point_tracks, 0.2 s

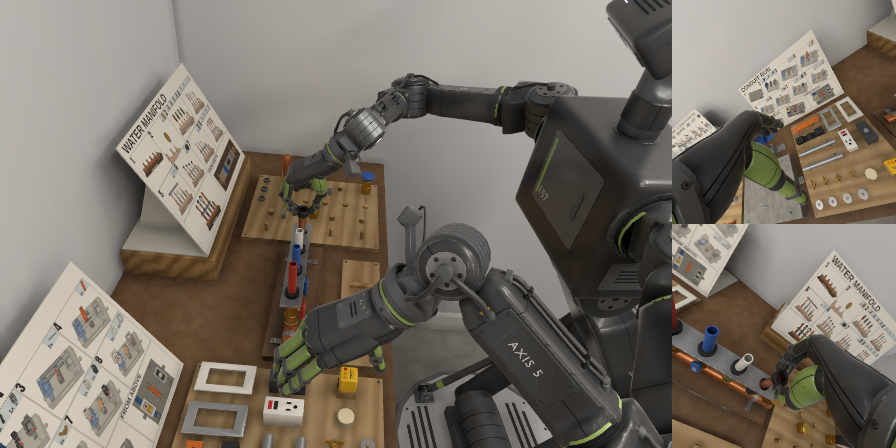R -70 -33 1040, -10 76 64, -99 -10 -3, 20, tips 14 29 124, 23 63 125, 6 64 125, -10 43 56, -22 42 50. L -4 175 608, -7 77 64, 99 1 11, 96, tips 15 12 123, 21 -106 124, 4 -106 125, -13 -107 122, -28 -104 102. Base. Camera 1635, 8 -77 -64
0: (305.4, 159.9, 0.962)
1: (311.5, 208.6, 1.040)
2: (292.7, 206.6, 1.039)
3: (0.014, 0.029, 0.124)
4: (0.023, 0.063, 0.125)
5: (0.006, 0.064, 0.125)
6: (-0.010, 0.043, 0.056)
7: (-0.022, 0.042, 0.050)
10: (339.5, 299.8, 0.531)
11: (377.7, 363.2, 0.614)
12: (284.6, 365.7, 0.601)
13: (0.015, 0.012, 0.123)
14: (0.021, -0.106, 0.124)
15: (0.004, -0.106, 0.125)
16: (-0.013, -0.107, 0.122)
17: (-0.028, -0.104, 0.102)
base: (0.000, 0.000, 0.000)

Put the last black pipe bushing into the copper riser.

0: (305.3, 162.5, 0.966)
1: (308.1, 210.4, 1.044)
2: (296.1, 209.2, 1.043)
3: (0.015, 0.042, 0.120)
4: (0.023, 0.058, 0.123)
5: (0.006, 0.057, 0.123)
6: (-0.010, 0.044, 0.056)
10: (339.5, 299.8, 0.531)
11: (377.7, 363.2, 0.614)
12: (284.5, 365.6, 0.602)
